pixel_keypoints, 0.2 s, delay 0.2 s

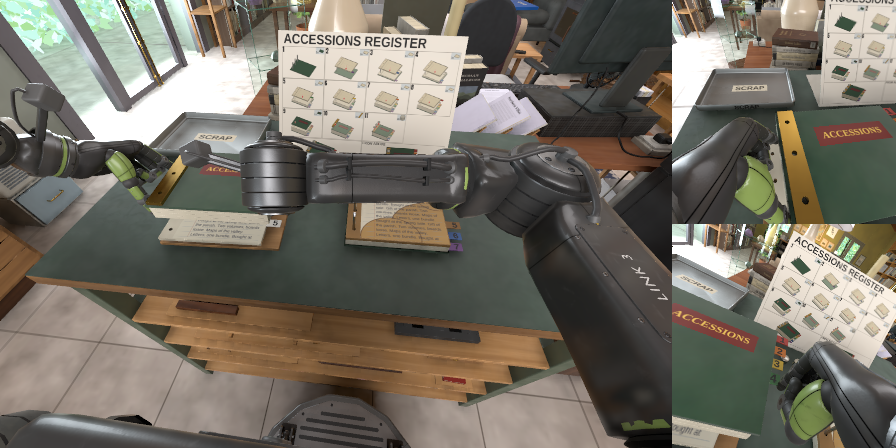R -82 -46 489, -16 47 87, 24 -84 49, 0, tips 21 44 80, 15 59 127, 6 44 75, -10 40 66, -20 34 61. L -308 -71 496, 60 54 59, 8 69 -72, 58, tips -8 1 121, 10 -101 124, 6 -44 70, -10 -41 62, -21 -40 57. Base. Head 7 49. Camera 433, 0 -66 -75

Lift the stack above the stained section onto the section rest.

R433413534433481526436468526t500500500i502489498m500499499r500500500l500500500 L263391537325477526341437531t523505504i505505502m500500500r500500500l500500500 B500500500
